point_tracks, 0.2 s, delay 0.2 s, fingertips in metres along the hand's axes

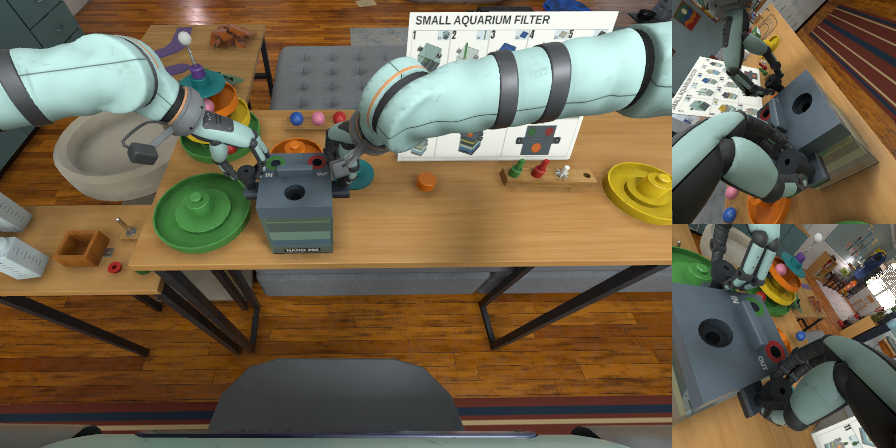R 11 -86 506, -1 56 83, -49 -72 49, 21, tips 13 21 104, 21 54 105, 5 56 105. L -149 -84 505, -2 55 84, -96 22 -17, 21, tips 14 -24 104, 20 -59 105, 4 -56 106. Base. Head 0 54. Camera 546, 0 -55 -83
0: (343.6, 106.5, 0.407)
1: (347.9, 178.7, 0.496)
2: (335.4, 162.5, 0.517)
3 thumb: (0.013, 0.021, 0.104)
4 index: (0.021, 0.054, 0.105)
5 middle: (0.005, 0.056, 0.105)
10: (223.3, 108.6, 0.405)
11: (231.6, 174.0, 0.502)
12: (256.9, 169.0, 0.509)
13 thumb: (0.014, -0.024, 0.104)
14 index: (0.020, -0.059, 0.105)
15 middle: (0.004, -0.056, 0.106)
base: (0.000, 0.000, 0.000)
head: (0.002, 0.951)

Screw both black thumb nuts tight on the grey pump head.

0: (343.4, 106.1, 0.407)
1: (338.5, 175.4, 0.499)
2: (344.1, 164.3, 0.513)
3 thumb: (0.013, 0.031, 0.101)
4 index: (0.019, 0.048, 0.103)
5 middle: (0.005, 0.048, 0.102)
10: (223.3, 108.5, 0.405)
11: (239.0, 168.4, 0.509)
12: (251.1, 175.1, 0.501)
13 thumb: (0.014, -0.035, 0.101)
14 index: (0.019, -0.050, 0.103)
15 middle: (0.005, -0.048, 0.103)
head: (-0.001, 0.949)
